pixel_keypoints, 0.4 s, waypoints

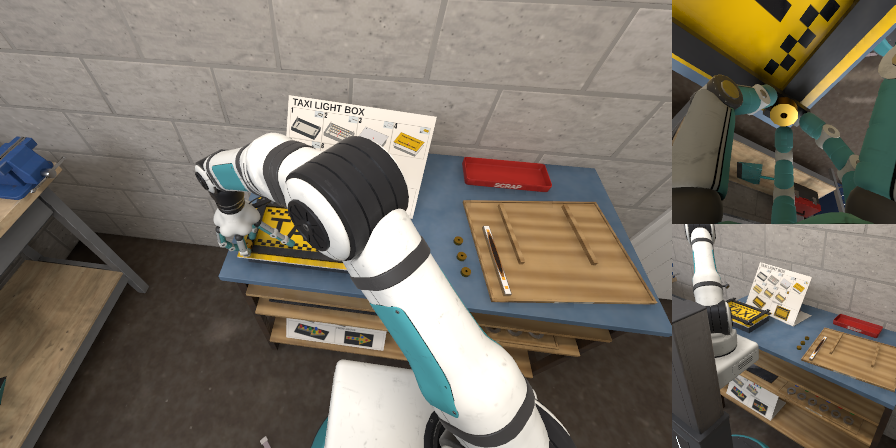R -232 48 847, 0 60 80, -40 73 -55, 31, tips 0 -24 147, 113 -36 129, 13 19 147, -13 18 147, -112 -36 129. Base. Head 8 53. Camera 796, 0 -60 -80

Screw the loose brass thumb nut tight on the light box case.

R399483499409517497412536501t500500500i499500500m500500500r500500500l500500500 B500500500 E500500
